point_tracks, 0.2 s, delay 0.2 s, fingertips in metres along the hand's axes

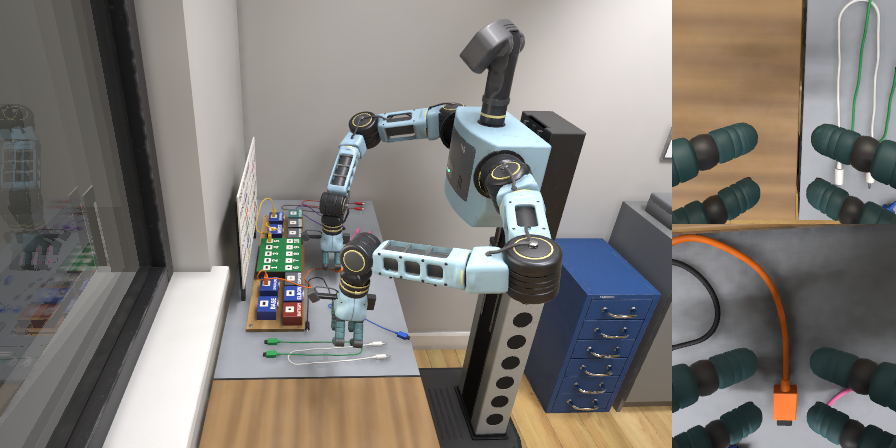R -16 137 1504, -4 88 48, -2 -48 88, 26, tips 19 -21 109, 19 21 109, -19 21 109, -19 -21 109. L 14 248 1047, -16 87 47, -6 -49 87, 27, tips 19 21 109, 19 -21 109, -19 -21 109, -19 21 109. Base. Camera 854, 4 -88 -48
0: (331.1, 233.8, 1.446)
1: (329.9, 271.9, 1.484)
2: (329.7, 263.6, 1.524)
3 thumb: (0.019, -0.021, 0.109)
4 index: (0.019, 0.021, 0.109)
5 middle: (-0.019, 0.021, 0.109)
6 ring: (-0.019, -0.021, 0.109)
10: (351.3, 294.3, 0.990)
11: (340.8, 331.7, 1.067)
12: (342.4, 346.8, 1.027)
13 thumb: (0.019, 0.021, 0.109)
14 index: (0.019, -0.021, 0.109)
15 middle: (-0.019, -0.021, 0.109)
16 ring: (-0.019, 0.021, 0.109)
base: (0.000, 0.000, 0.000)

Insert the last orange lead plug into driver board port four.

0: (331.0, 239.5, 1.457)
1: (329.5, 277.2, 1.494)
2: (329.6, 268.8, 1.534)
10: (351.2, 294.3, 0.990)
11: (340.7, 331.7, 1.067)
12: (342.3, 346.8, 1.026)
16 ring: (-0.019, 0.022, 0.110)
